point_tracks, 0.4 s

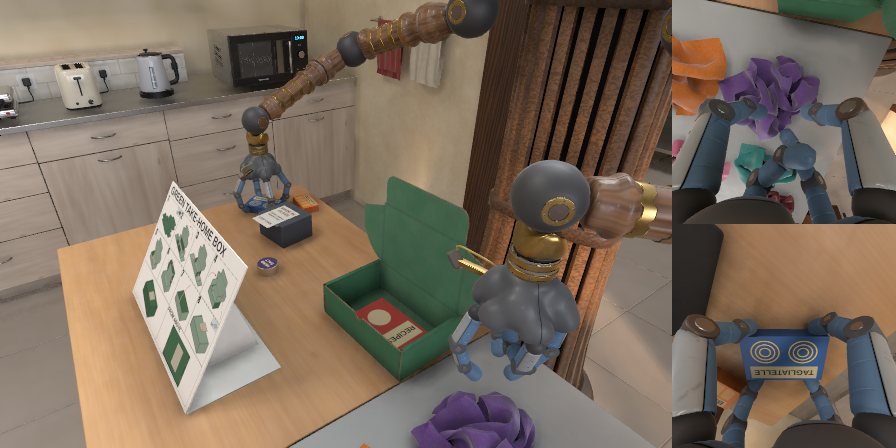R -238 -67 1453, 1 86 50, -42 -45 79, 103, tips 0 -63 179, 61 -2 178, -2 60 178, -60 2 179. L 249 213 636, 3 87 50, 6 -50 87, 0, tips 0 45 179, 45 0 179, 0 25 114, -5 0 175. Base. Camera 1487, -1 -87 -50
0: (259.8, 169.4, 1.393)
1: (269.0, 210.8, 1.404)
2: (258.1, 195.4, 1.502)
3: (0.000, -0.063, 0.179)
4: (0.061, -0.002, 0.178)
5: (-0.002, 0.060, 0.178)
6: (-0.060, 0.002, 0.179)
10: (521.5, 305.8, 0.576)
11: (504.5, 364.2, 0.645)
12: (508.3, 375.0, 0.627)
13: (0.000, 0.045, 0.179)
14: (0.045, 0.000, 0.179)
15: (0.000, 0.025, 0.114)
16: (-0.005, 0.000, 0.175)
base: (0.000, 0.000, 0.000)

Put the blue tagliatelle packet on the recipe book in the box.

0: (258.1, 153.9, 1.365)
1: (266.8, 195.3, 1.383)
2: (257.1, 182.3, 1.468)
3: (0.000, -0.053, 0.177)
4: (0.045, 0.004, 0.175)
5: (0.003, 0.045, 0.175)
6: (-0.044, -0.004, 0.176)
10: (521.6, 305.8, 0.576)
11: (504.4, 364.2, 0.645)
12: (508.3, 375.1, 0.627)
13: (0.000, 0.046, 0.180)
15: (0.001, 0.025, 0.114)
16: (-0.005, -0.001, 0.175)
